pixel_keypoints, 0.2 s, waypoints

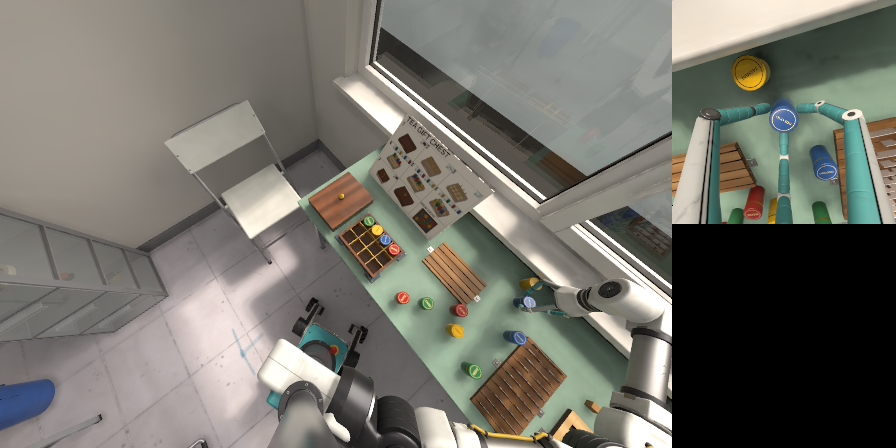R 693 284 806, 1 36 93, -13 93 -36, 45, tips 0 -30 199, 25 14 199, -25 15 199. Base. Camera 907, -1 -36 -93

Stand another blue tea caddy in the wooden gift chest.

R721614501688604498692628503t500502501i499499501m501500501 B500500500
